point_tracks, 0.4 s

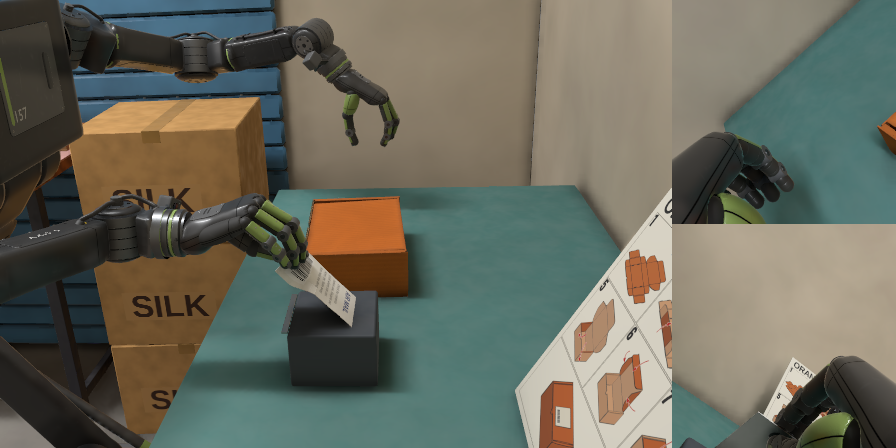R -52 40 875, 80 57 17, 60 -73 -34, 0, tips 15 44 124, 18 53 126, 4 54 124, -12 49 120, -28 50 109. L 66 -169 1365, 6 93 37, -98 -2 19, 43, tips 15 -18 124, 21 -76 126, 4 -76 125, -12 -77 122, -27 -78 109. Base. Camera 1297, -5 -93 -38
0: (215.5, 199.7, 0.854)
1: (289.4, 260.1, 0.878)
2: (298.4, 248.9, 0.871)
3: (0.015, 0.044, 0.124)
4: (0.018, 0.053, 0.126)
5: (0.004, 0.054, 0.124)
6: (-0.012, 0.049, 0.120)
7: (-0.028, 0.050, 0.109)
10: (365.9, 77.1, 1.321)
11: (352.7, 138.0, 1.372)
12: (384.2, 137.8, 1.359)
13: (0.015, -0.018, 0.124)
14: (0.021, -0.076, 0.126)
15: (0.004, -0.076, 0.125)
16: (-0.012, -0.077, 0.122)
17: (-0.027, -0.078, 0.109)
base: (0.000, 0.000, 0.000)

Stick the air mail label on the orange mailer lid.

0: (218.7, 156.1, 0.846)
1: (293.5, 218.0, 0.869)
2: (302.6, 206.3, 0.863)
3: (0.018, 0.071, 0.110)
4: (0.020, 0.034, 0.117)
5: (0.005, 0.046, 0.120)
10: (365.8, 76.9, 1.321)
11: (352.7, 137.9, 1.372)
12: (384.0, 137.7, 1.359)
13: (0.015, -0.018, 0.125)
17: (-0.027, -0.079, 0.109)
